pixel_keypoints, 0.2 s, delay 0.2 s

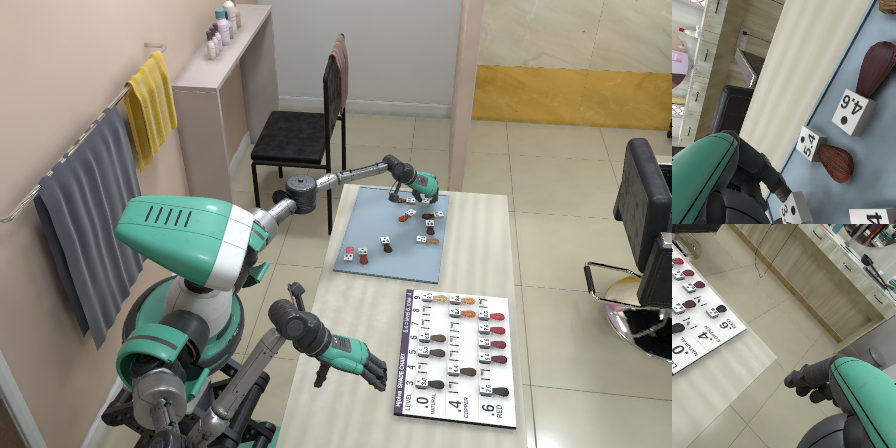R 25 300 1285, 3 79 61, 99 -9 6, 96, tips 15 -12 123, 21 106 124, 4 106 125, -13 107 122, -28 104 102. L 306 -80 2252, 14 40 91, -97 -15 21, 11, tips 15 -27 124, 16 -64 125, 7 -44 71, -10 -40 62, -21 -40 56. Base. Camera 2191, -2 -79 -61

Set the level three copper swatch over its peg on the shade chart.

R510666500t500500500 L588439495586462495592464496t500487497i502512497m500500496r500500496l500499497 B500500500
